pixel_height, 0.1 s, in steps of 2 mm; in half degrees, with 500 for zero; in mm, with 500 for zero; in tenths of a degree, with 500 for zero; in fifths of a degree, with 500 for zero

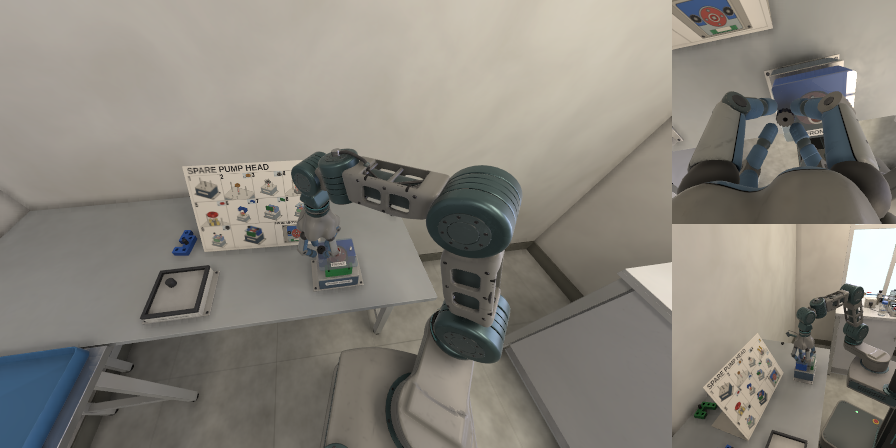R -45 537 380, 0 100 1, 66 1 -75, 32, tips 0 -26 158, 25 0 157, 0 25 157, -26 0 158. Base. Head 12 49. Camera 1540, 0 75 66, 100 0 0

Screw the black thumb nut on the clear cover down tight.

R320246501500501500496t500504500i498500500m500497500r503500500 B500500500
